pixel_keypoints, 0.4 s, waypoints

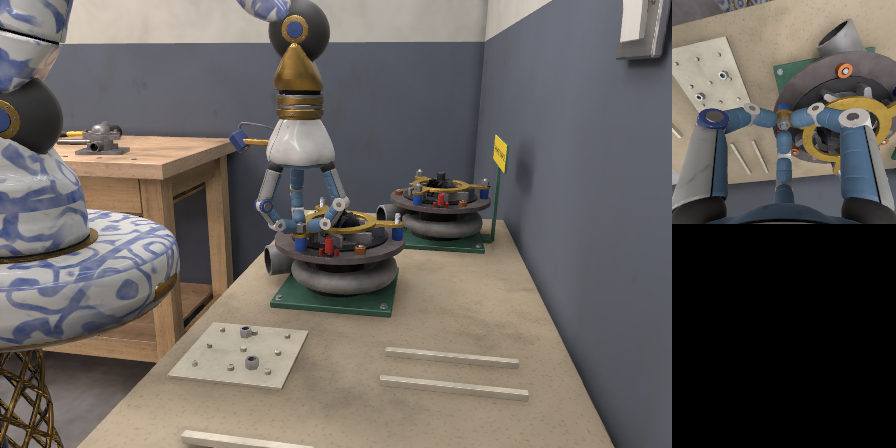R -48 8 692, -1 96 28, 77 -17 61, 18, tips 0 -17 133, 15 8 133, -15 9 133. Base. Camera 317, 1 -96 -28

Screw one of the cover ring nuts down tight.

R463374500464512493464502506t500500499i499499500m499500500 B500500500
